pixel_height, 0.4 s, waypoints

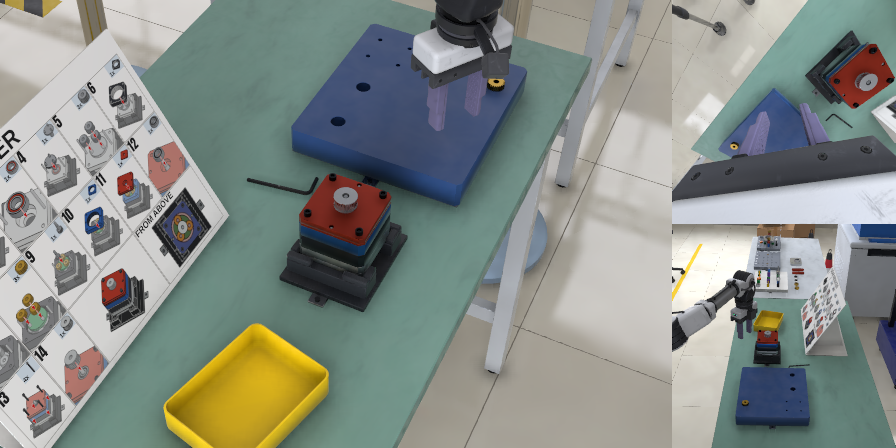R 150 830 958, 0 100 0, -86 0 -52, 44. Camera 1024, 0 73 68, 100 -1 0

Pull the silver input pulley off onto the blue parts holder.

R347155184500524501500
